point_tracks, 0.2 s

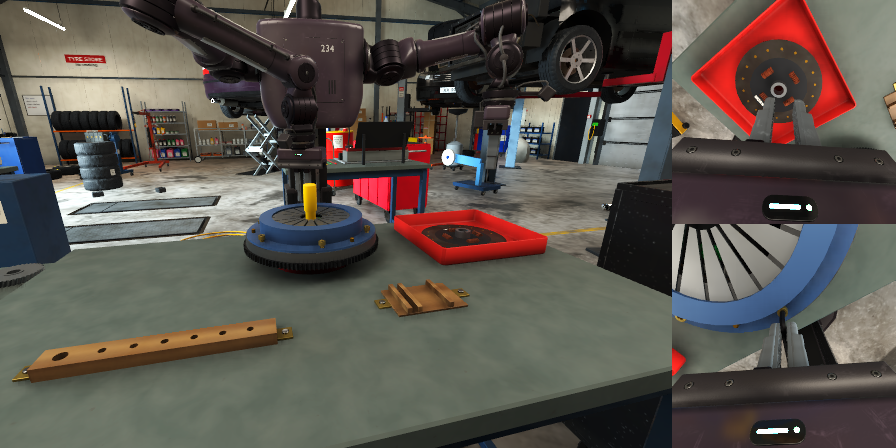R -81 -71 820, 2 94 34, -97 -6 22, 6. L 351 -138 732, 1 96 29, -45 27 -85, 20. Base. Camera 1135, -1 -96 -29
0: (300.5, 146.7, 0.780)
1: (308.1, 195.3, 0.817)
2: (298.3, 194.9, 0.823)
10: (497.2, 105.9, 0.697)
11: (489.7, 163.2, 0.715)
12: (490.4, 161.3, 0.749)
base: (0.000, 0.000, 0.000)

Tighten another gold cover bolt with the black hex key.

0: (300.4, 146.5, 0.779)
1: (306.7, 195.0, 0.818)
2: (298.9, 194.9, 0.820)
10: (497.3, 105.9, 0.697)
11: (489.7, 163.2, 0.715)
12: (490.4, 161.3, 0.749)
